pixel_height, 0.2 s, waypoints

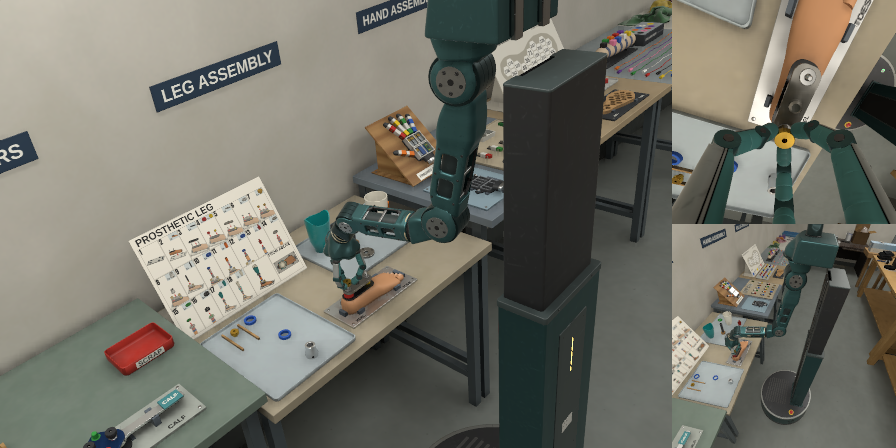R -108 1010 1428, 0 100 -1, 57 0 -82, 19, tips 0 -17 153, 16 9 152, -16 9 152. Base. Camera 1119, -7 50 86, 99 14 0

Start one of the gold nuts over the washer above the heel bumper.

R346281105501510499485t500510496i487492493m513492493
